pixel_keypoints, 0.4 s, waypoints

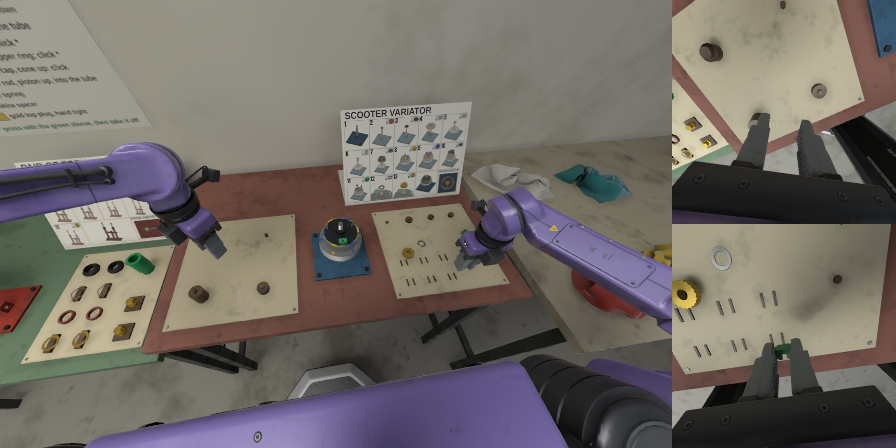R 336 104 603, 0 61 80, 99 -12 9, 18. L -269 50 500, 0 61 80, 87 40 -30, 34. Base. Head -9 53. Camera 604, 0 -61 -79

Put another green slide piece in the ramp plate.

R615492482595539480599532488 L347479501
